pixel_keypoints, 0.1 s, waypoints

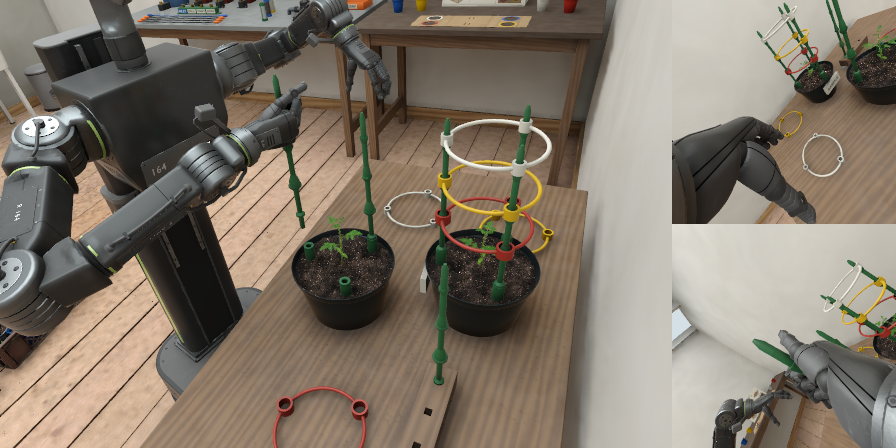R -88 -222 773, 8 -78 62, 100 2 -10, 0, tips 54 81 66, 18 40 61, 4 39 57, -10 36 50, -24 36 46. L 70 -322 1082, 11 78 62, -77 -33 55, 81, tips 13 10 103, 18 -89 104, 3 -90 105, -11 -90 102, -24 -88 86. Base. Camera 737, -11 -78 -62

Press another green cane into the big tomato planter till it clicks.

R437377500443308500454308500t501499501i500501498m500502498r500501499l500501500 L524225500511296500545306500 B500501500
